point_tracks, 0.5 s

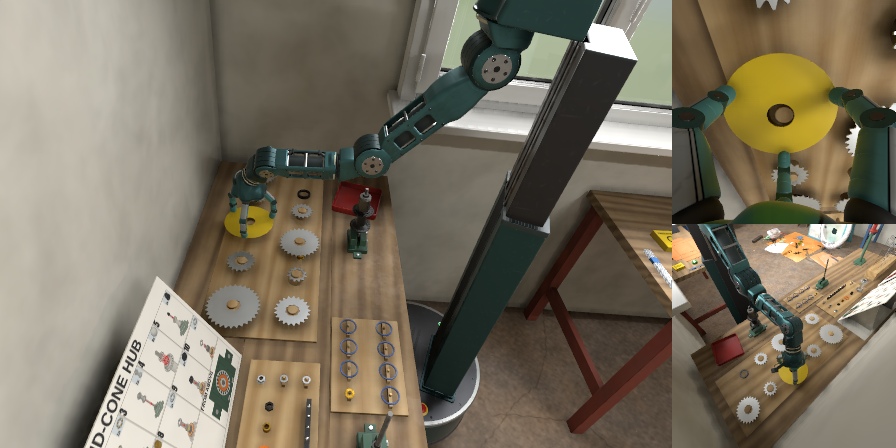R -254 -16 1281, -10 75 66, 80 45 -39, 118, tips 0 -70 153, 57 33 153, -57 33 153. Base. Camera 914, 11 -74 -66
0: (248.0, 184.9, 1.202)
1: (232.8, 207.3, 1.307)
2: (266.5, 228.0, 1.254)
3: (0.000, -0.070, 0.153)
4: (0.057, 0.033, 0.153)
5: (-0.057, 0.033, 0.153)
base: (0.000, 0.000, 0.000)

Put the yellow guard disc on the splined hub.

0: (247.6, 174.5, 1.178)
1: (233.9, 199.2, 1.281)
2: (264.6, 217.7, 1.233)
3: (0.000, -0.056, 0.154)
4: (0.037, 0.021, 0.154)
5: (-0.037, 0.022, 0.153)
